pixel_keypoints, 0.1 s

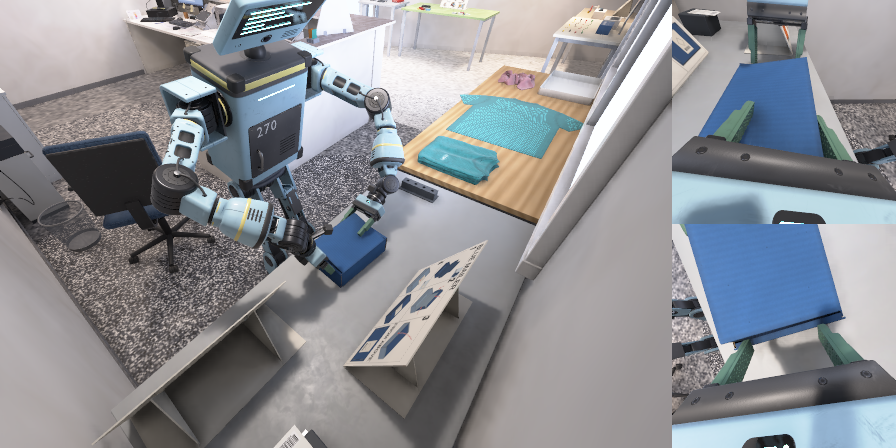R -48 121 993, 33 44 84, 64 55 -54, 90. L 57 12 1085, -64 74 -19, -66 -41 63, 80. Base. Camera 860, -1 -72 -70

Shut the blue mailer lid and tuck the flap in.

R470535507475543503494570507 L533473509504499512520517523
